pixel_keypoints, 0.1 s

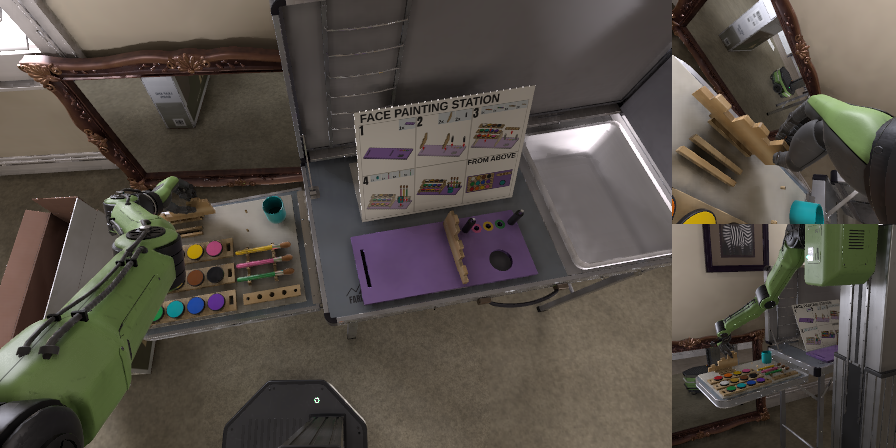R -390 -54 982, 47 29 84, -18 -90 41, 16, tips 15 32 125, 23 62 125, 6 62 125, -10 41 66. Base. Camera 1691, -2 -41 -91

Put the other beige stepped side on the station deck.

R317444503356479501355459504t500500500i500500500m500500500r500500499 B500500500
